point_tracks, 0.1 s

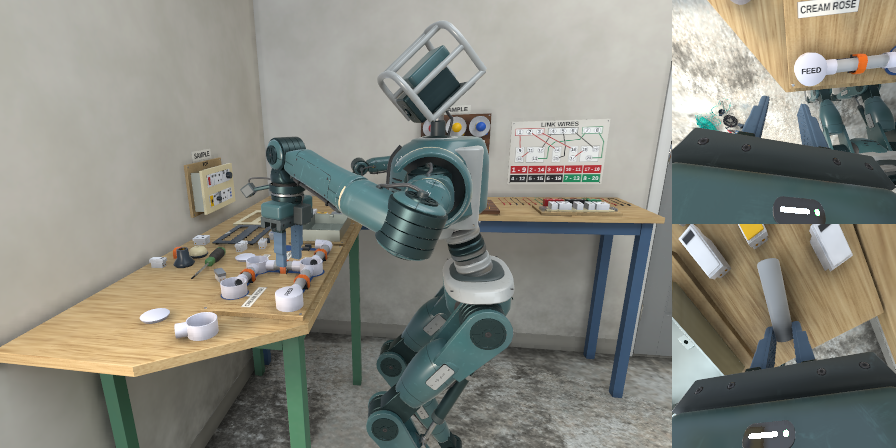R 56 -37 1646, -18 91 38, 51 -24 83, 23. L -96 67 810, -1 96 29, 50 -24 83, 41. Base. Camera 1277, -4 -96 -26
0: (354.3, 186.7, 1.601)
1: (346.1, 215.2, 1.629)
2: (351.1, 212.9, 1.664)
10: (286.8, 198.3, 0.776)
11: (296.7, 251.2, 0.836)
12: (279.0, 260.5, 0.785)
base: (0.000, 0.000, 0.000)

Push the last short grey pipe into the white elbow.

0: (351.9, 178.3, 1.578)
1: (345.2, 206.6, 1.618)
2: (347.9, 205.6, 1.633)
10: (292.1, 194.5, 0.814)
11: (296.9, 247.8, 0.858)
12: (290.2, 251.4, 0.837)
